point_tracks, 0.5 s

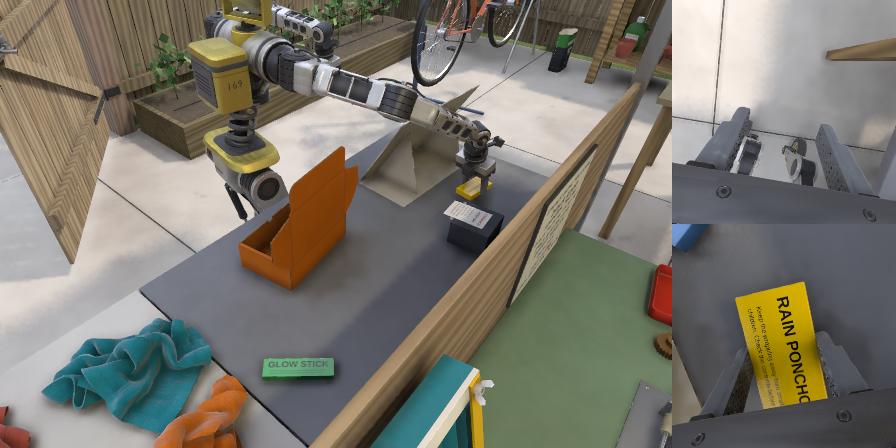R 436 -121 1415, 21 62 75, 64 49 -59, 57. L -29 -538 1746, 10 70 71, 73 43 -52, 62. Base. Camera 1659, 0 -77 -64
0: (474.5, 156.6, 1.324)
1: (463.6, 179.3, 1.437)
2: (483.7, 190.1, 1.392)
10: (324.2, 55.1, 1.660)
11: (335.4, 87.7, 1.724)
12: (320.1, 81.9, 1.767)
base: (0.000, 0.000, 0.000)

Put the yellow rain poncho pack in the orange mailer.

0: (476.5, 131.8, 1.280)
1: (465.2, 157.3, 1.392)
2: (485.4, 167.5, 1.348)
10: (324.1, 55.0, 1.660)
11: (335.3, 87.6, 1.724)
12: (320.1, 81.9, 1.767)
